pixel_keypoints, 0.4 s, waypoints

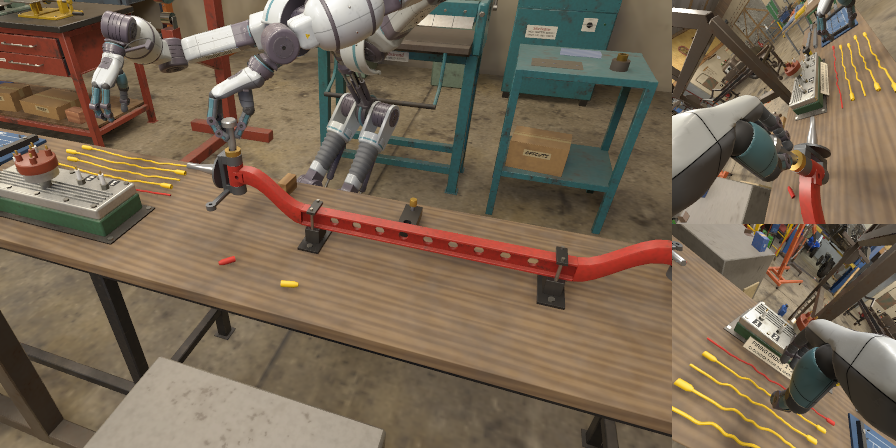R -687 -352 1470, -6 81 59, -29 55 -78, 55, tips 21 21 153, 30 96 155, 6 96 154. L -266 -234 1198, -8 90 43, 98 0 18, 6, tips 21 -43 151, 33 -67 153, 5 -72 155. Base. Camera 1578, -1 -82 -58

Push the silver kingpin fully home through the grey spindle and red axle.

R272274500t500500500i500500500m500500500 L397304512401375512393375513t504472489i497518492m502515492 B500500500
